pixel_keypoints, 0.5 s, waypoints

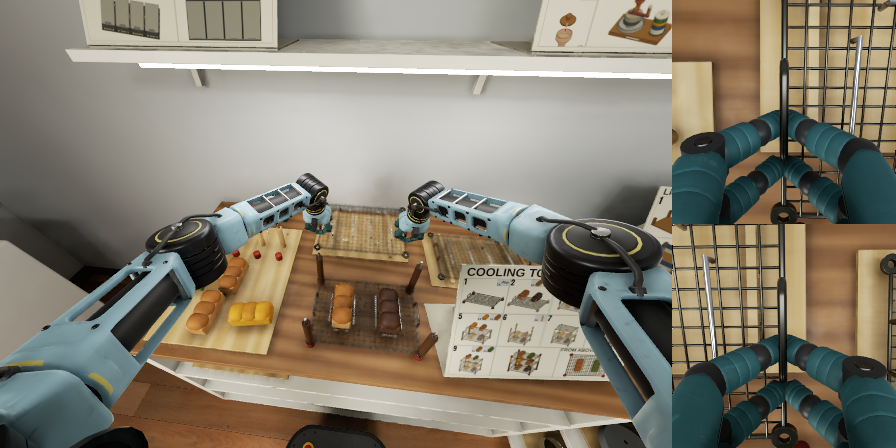R 234 35 746, 5 45 89, 99 8 -9, 0, tips 18 -2 129, 19 1 128, -19 6 130, -19 -5 130. L -55 10 773, 4 44 90, 99 9 -8, 0, tips 19 2 130, 19 -3 129, -19 -6 130, -19 6 130. Base. Head 6 44. Camera 1514, 0 -72 -70

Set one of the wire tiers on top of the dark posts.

R584461374574497386582497383t500505498i500490495m500485493r500514493 L478450371485486385478485385t500492496i500512494m500514493r500486493 B500500500 E500500
